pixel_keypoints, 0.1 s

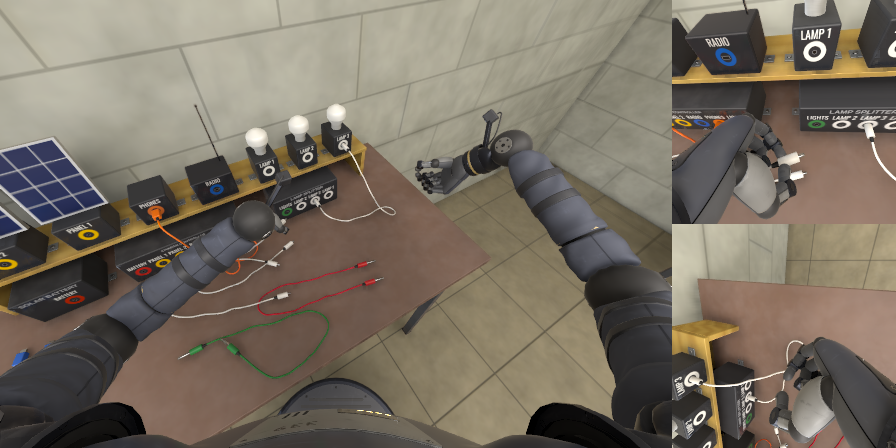R 208 -137 692, -94 -2 33, 31 34 89, 7, tips 17 31 106, 18 63 108, 7 44 74, -10 40 66, -21 39 60. L -148 10 689, 38 34 86, 79 36 -50, 1, tips 17 -35 105, 19 -57 107, 6 -45 63, -10 -43 55, -22 -42 50. Base. Head 0 53. Camera 654, 0 -61 -80

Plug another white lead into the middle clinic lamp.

R625419500576418495576427505t500500500i500500500m500500500r500500500l500500500 L418471459450498468447497462t503481489i504519487m500500501r500500500l500500500
